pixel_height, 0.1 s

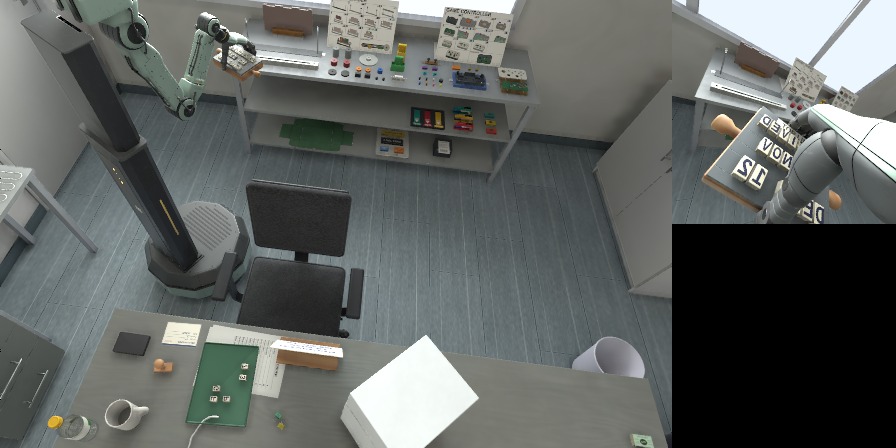R -395 1167 1646, 0 100 0, 62 0 79, 115, tips 20 -21 143, 28 130 146, 6 130 148, -16 130 143. Base. Camera 1500, 4 84 55, 100 -5 0

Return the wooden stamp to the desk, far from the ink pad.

R236058337500500500500t499521504i499480505m499488502r499496501 B555498464
